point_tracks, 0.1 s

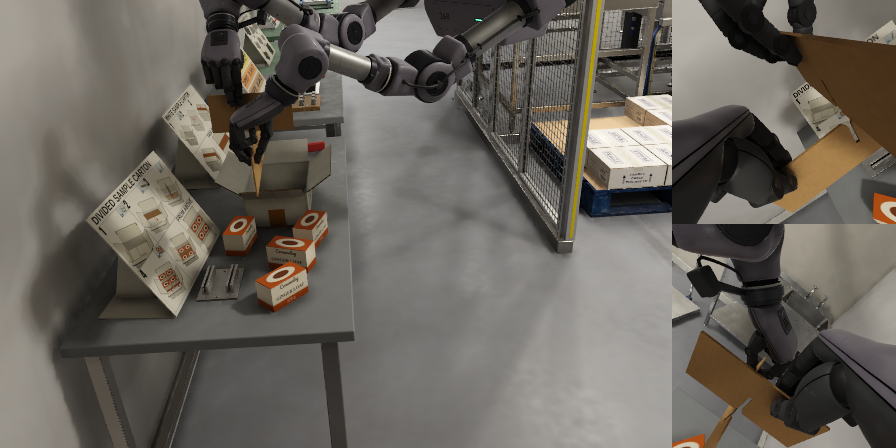R -201 -253 1222, 8 92 38, 6 38 -92, 0, tips 15 38 124, 21 51 125, 5 50 125, -12 42 56, -28 40 51. L -163 -132 1189, -1 89 46, 100 1 0, 0, tips 15 -40 124, 21 -53 125, 5 -52 125, -12 -43 56, -28 -40 51. Base. Camera 814, -7 -89 -46
0: (227.1, 37.0, 1.176)
1: (236.3, 97.5, 1.231)
2: (235.4, 99.4, 1.213)
3: (0.015, 0.038, 0.124)
4: (0.021, 0.051, 0.125)
5: (0.005, 0.050, 0.125)
6: (-0.012, 0.042, 0.056)
7: (-0.028, 0.040, 0.051)
10: (249.2, 96.3, 1.134)
11: (257.4, 156.3, 1.189)
12: (247.3, 156.1, 1.189)
13: (0.015, -0.040, 0.124)
14: (0.021, -0.053, 0.125)
15: (0.005, -0.052, 0.125)
16: (-0.012, -0.043, 0.056)
17: (-0.028, -0.040, 0.051)
base: (0.000, 0.000, 0.000)

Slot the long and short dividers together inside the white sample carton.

0: (227.0, 36.9, 1.175)
1: (236.2, 97.4, 1.230)
2: (235.3, 99.2, 1.212)
3: (0.018, 0.059, 0.115)
4: (0.020, 0.039, 0.120)
5: (0.005, 0.042, 0.121)
6: (-0.012, 0.043, 0.056)
7: (-0.027, 0.040, 0.051)
10: (249.1, 96.1, 1.134)
11: (257.2, 156.2, 1.188)
12: (247.1, 156.0, 1.188)
13: (0.017, -0.061, 0.116)
14: (0.020, -0.041, 0.120)
15: (0.005, -0.044, 0.121)
16: (-0.012, -0.042, 0.056)
17: (-0.027, -0.040, 0.051)
base: (-0.034, -0.053, -0.005)
